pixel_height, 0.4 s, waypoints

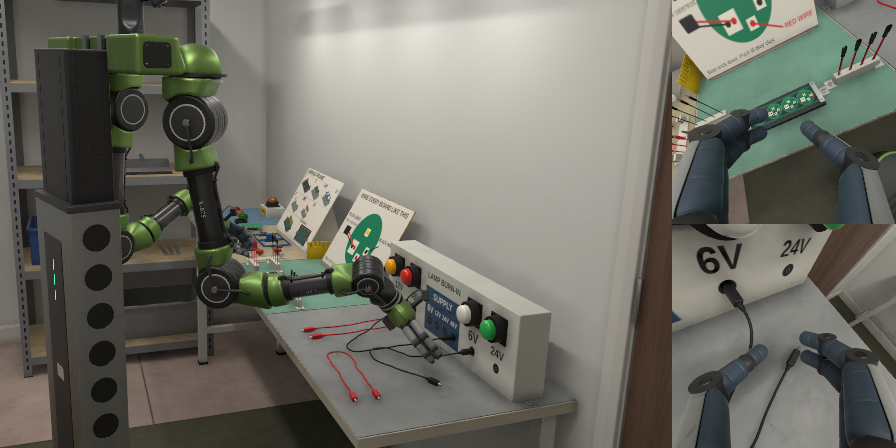R 242 632 1456, 63 66 -40, -21 -35 -91, 35, tips 0 -27 145, 12 25 146, -12 25 146. L -266 562 2078, 74 65 18, -5 32 -94, 35, tips 0 27 146, 12 -26 146, -12 -26 146. Base. Camera 692, 1 22 97, 100 -3 0

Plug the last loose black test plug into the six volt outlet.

R426359050501532495501t500500500i500500500m500500500 L246247130500500500499t500500500i500500500m500500500 B500500500
